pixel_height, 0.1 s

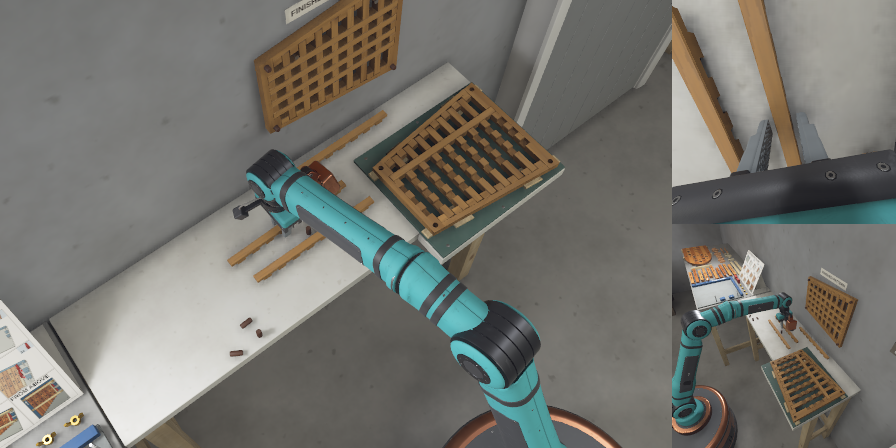R -144 1399 720, 0 100 0, -63 0 78, 30. Camera 1419, -1 89 46, 100 1 0

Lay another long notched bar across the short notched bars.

R280225020500500500470
